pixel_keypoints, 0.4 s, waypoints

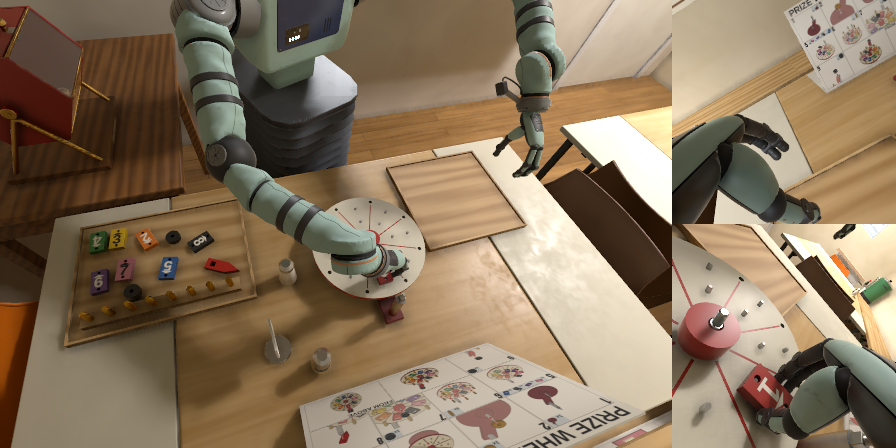R 106 108 702, -6 54 84, 95 -22 21, 26, tips 14 19 104, 19 58 106, 4 58 105. L 402 -144 743, -33 62 71, -41 -77 49, 58, tips 13 -4 105, 18 -75 105, 4 -75 105. Base. Camera 706, 7 -55 -83

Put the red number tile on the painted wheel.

R559532500536577498557568501t500499500i500501500m500501500 L710342500658390502682427497t500500500i500500500m500500500 B500499500
